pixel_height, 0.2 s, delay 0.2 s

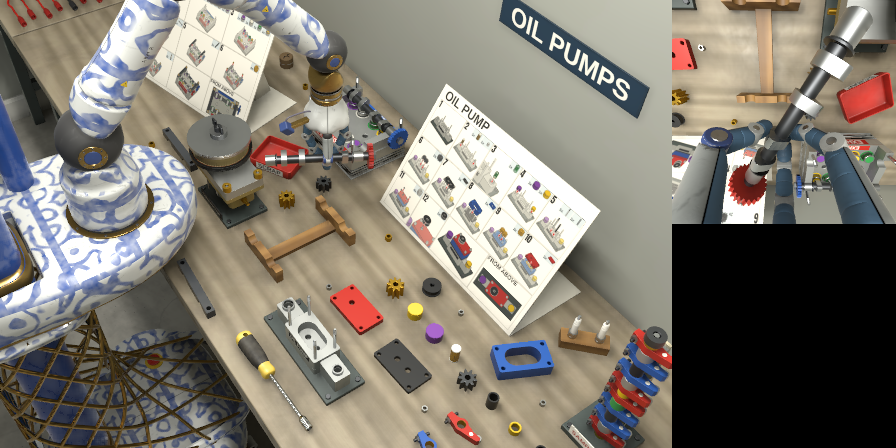R -14 1063 1136, -1 100 0, -7 0 100, 16, tips 0 -23 146, 10 7 147, -12 7 147. Base. Camera 1236, 0 74 67, 100 -1 0

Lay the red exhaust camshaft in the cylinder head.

R349129178500563500501t500526487i469481473m532481474 B500500500
